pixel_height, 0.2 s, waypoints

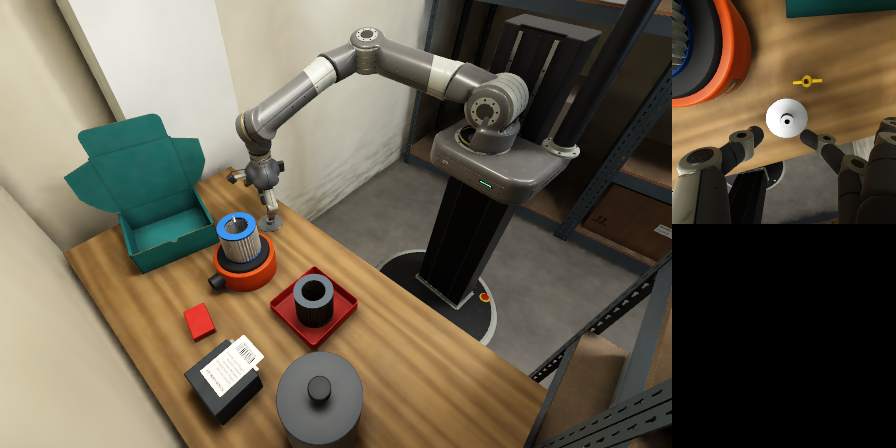R -216 724 781, -4 100 -2, -44 0 90, 49, tips 0 -40 175, 30 122 159, 0 32 178, -30 123 158. Base. Camera 811, 0 72 70, 100 -1 0

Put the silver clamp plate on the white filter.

R267208069502499496501t500502501i500502498m500503501r500502498 B500500500
